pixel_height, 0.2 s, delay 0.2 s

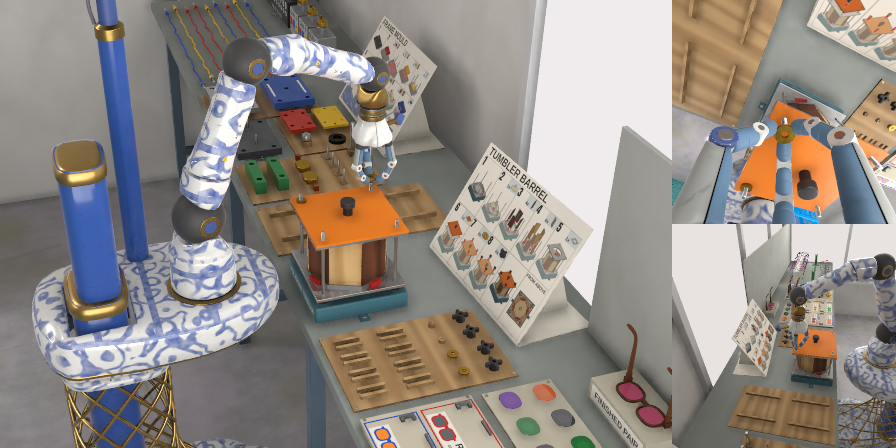R 83 1112 1992, 0 100 -1, 25 -1 -97, 18, tips 0 -17 146, 16 9 146, -13 8 145. Base. Camera 1349, 0 53 85, 100 0 0

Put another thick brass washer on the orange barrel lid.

R370176233500500500485t500506497i490495495m509498496 B500500500
